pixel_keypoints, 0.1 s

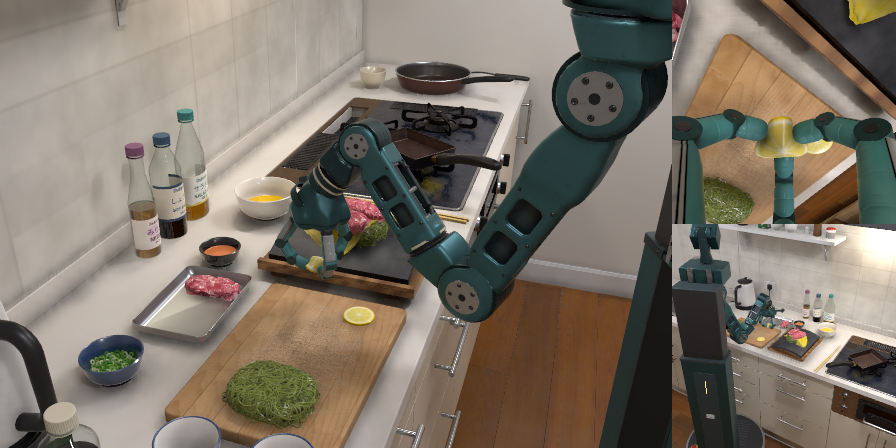R -26 77 1164, 0 89 45, 97 11 -21, 23, tips 0 -25 136, 15 9 137, -14 8 136. Base. Camera 681, 0 -89 -45

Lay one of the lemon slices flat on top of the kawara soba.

R483471501475567499492569502t500502498i496498499m502499499 B500500500
